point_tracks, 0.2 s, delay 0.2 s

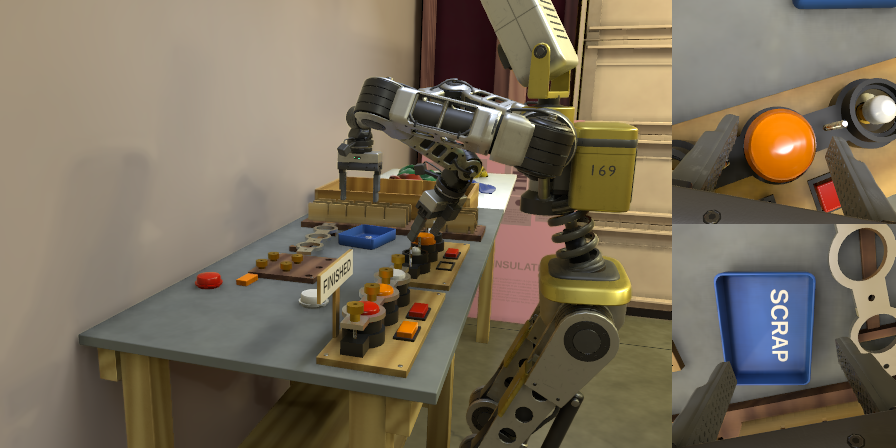R 63 -74 1630, -1 97 22, -95 -8 31, 79. L 209 22 1445, -34 74 58, 75 -15 64, 69. Base. Camera 417, 0 -97 -22
0: (359.2, 150.7, 1.603)
1: (376.3, 196.7, 1.615)
2: (340.9, 194.3, 1.646)
10: (445.4, 193.1, 1.376)
11: (435.1, 229.1, 1.474)
12: (410.2, 235.1, 1.417)
base: (0.000, 0.000, 0.000)

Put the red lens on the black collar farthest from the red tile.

0: (359.1, 150.7, 1.603)
1: (376.3, 196.7, 1.615)
2: (340.9, 194.4, 1.646)
10: (435.7, 178.5, 1.360)
11: (425.6, 216.1, 1.458)
12: (399.9, 221.8, 1.397)
